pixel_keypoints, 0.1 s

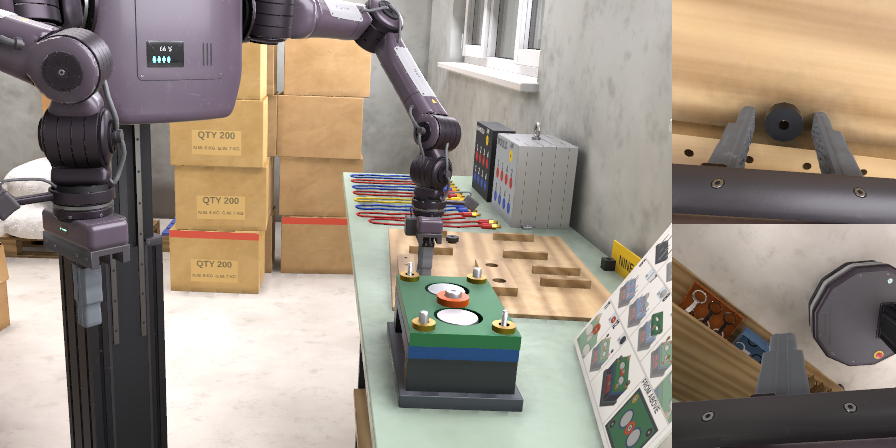R -286 105 832, -3 97 25, -73 -20 65, 0. L 182 96 1480, -4 97 26, 0 26 -97, 48. Base. Camera 491, 3 -97 -26

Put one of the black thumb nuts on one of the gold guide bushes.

R249484500260638498249629502 L590484500587572509586563491 B500500500
